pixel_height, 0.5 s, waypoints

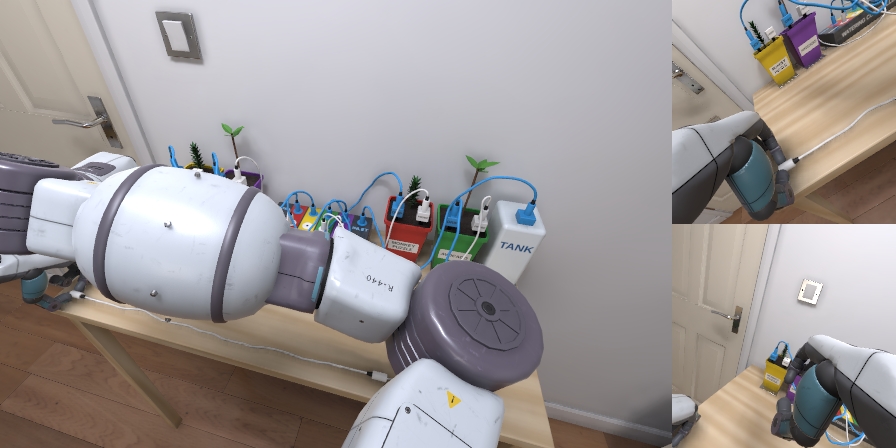R -361 343 425, -25 91 34, 12 -32 94, 13, tips 24 34 133, 26 82 135, 9 54 93. L -563 578 425, 0 100 0, -28 0 -96, 1, tips 24 -41 133, 27 -71 136, 9 -55 93. Base. Camera 578, 1 65 76, 100 -2 0

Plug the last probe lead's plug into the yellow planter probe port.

R092215231495501517499t500500500i500501499m500500499 L067283037491503497499t503483491i503515490m500500492 B500500500
